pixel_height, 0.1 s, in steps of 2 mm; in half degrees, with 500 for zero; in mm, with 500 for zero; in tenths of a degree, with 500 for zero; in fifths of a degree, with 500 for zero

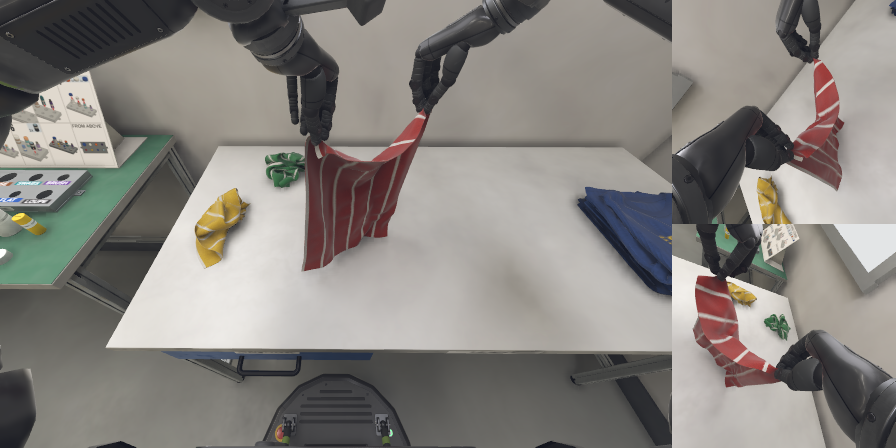R 162 196 440, 0 100 0, -83 0 56, 0, tips 17 44 124, 19 56 125, 5 51 126, -12 47 122, -28 49 109. L -25 196 347, 0 100 0, -38 0 -93, 0, tips 14 -37 125, 21 -50 126, 4 -48 126, -13 -47 122, -28 -49 109. Base. Head 0 47. Camera 1361, 0 77 64, 100 0 0

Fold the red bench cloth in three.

R439097592500515500500t503535480i501480491m500489494r500500500l500500500 L319114592501509500500t502487496i499507497m500504498r500500500l500499500 B500500500
